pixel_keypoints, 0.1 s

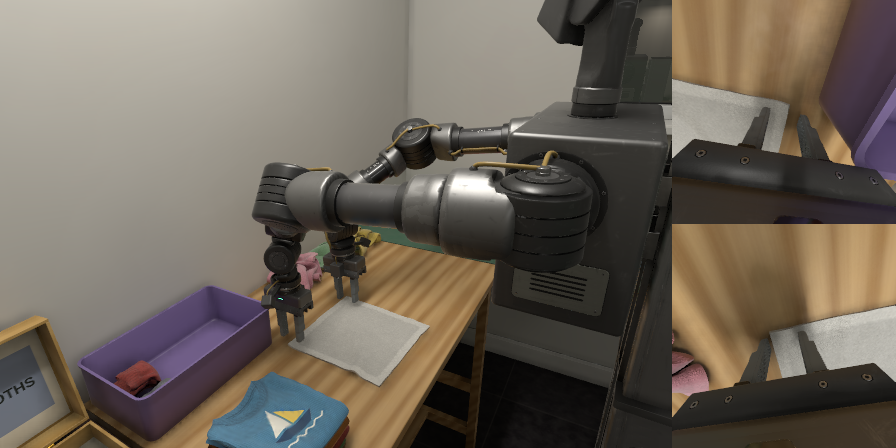R 32 199 1226, 10 94 33, 82 11 -57, 39. L -105 261 1055, 6 94 34, -82 -15 56, 39. Base. Camera 662, -4 -93 -37

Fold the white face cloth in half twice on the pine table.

R505551504501605504518612504 L450607507448668505467677505 B500500500
